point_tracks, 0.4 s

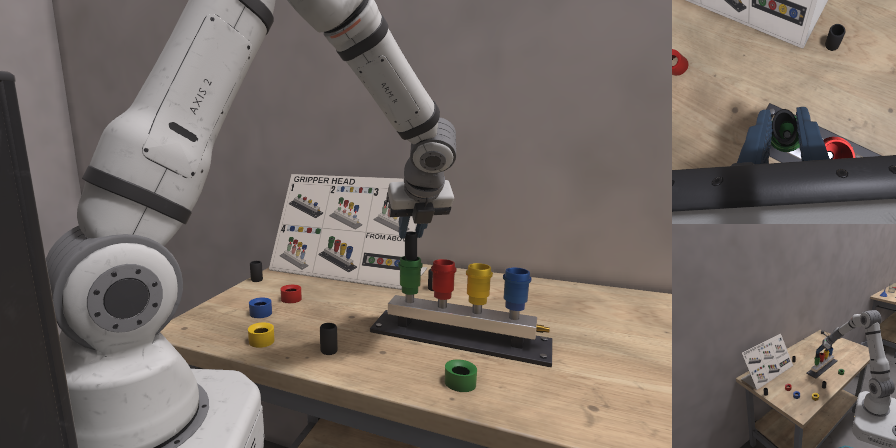R 149 14 897, -3 63 78, 100 -5 8, 23. Camera 432, -2 -97 -23
0: (420.8, 188.5, 0.803)
1: (399.3, 230.3, 0.895)
2: (420.6, 229.3, 0.898)

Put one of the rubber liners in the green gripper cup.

0: (420.2, 208.6, 0.812)
1: (399.5, 248.0, 0.904)
2: (419.6, 246.9, 0.907)
